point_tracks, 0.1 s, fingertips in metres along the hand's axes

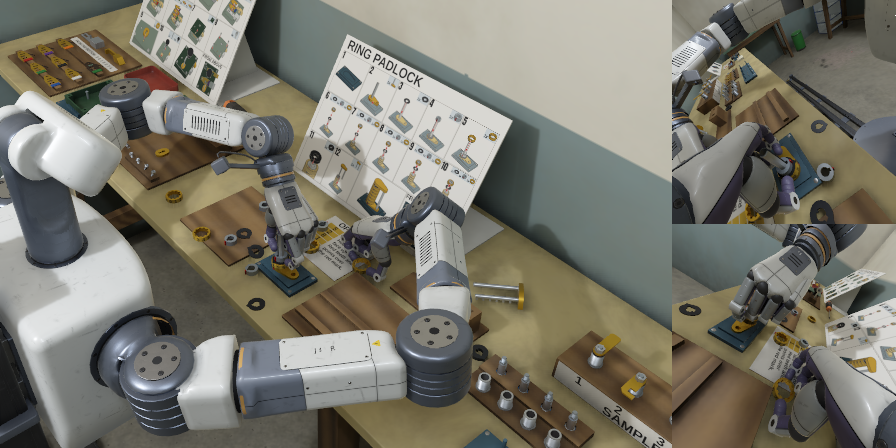R 46 81 1390, -19 77 60, -64 -56 52, 17, tips 17 24 106, 17 68 108, 6 44 67, -10 41 59, -21 40 53. L -97 64 1364, -12 81 57, -56 -53 64, 19, tips 17 -23 106, 17 -71 107, 6 -43 72, -9 -40 63, -21 -40 57. Base. Camera 952, 1 -77 -64
0: (374.6, 216.4, 1.317)
1: (366.8, 273.5, 1.380)
2: (353.4, 261.5, 1.399)
3 thumb: (0.017, 0.024, 0.106)
4 index: (0.017, 0.068, 0.108)
5 middle: (0.006, 0.044, 0.067)
6 ring: (-0.010, 0.041, 0.059)
7 little: (-0.021, 0.040, 0.053)
10: (286.6, 203.3, 1.296)
11: (275.3, 252.4, 1.377)
12: (286.5, 264.8, 1.352)
13 thumb: (0.017, -0.023, 0.106)
14 index: (0.017, -0.071, 0.107)
15 middle: (0.006, -0.043, 0.072)
16 ring: (-0.009, -0.040, 0.063)
17 little: (-0.021, -0.040, 0.057)
base: (0.000, 0.000, 0.000)

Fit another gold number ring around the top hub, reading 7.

0: (374.7, 216.5, 1.317)
1: (366.2, 273.1, 1.381)
2: (354.1, 262.2, 1.399)
3 thumb: (0.016, 0.026, 0.105)
4 index: (0.017, 0.064, 0.106)
5 middle: (0.006, 0.044, 0.066)
6 ring: (-0.010, 0.041, 0.058)
7 little: (-0.021, 0.041, 0.053)
10: (286.6, 202.8, 1.295)
11: (275.3, 252.1, 1.376)
12: (286.4, 264.3, 1.351)
14 index: (0.017, -0.070, 0.108)
15 middle: (0.006, -0.043, 0.074)
16 ring: (-0.009, -0.040, 0.064)
17 little: (-0.021, -0.040, 0.059)
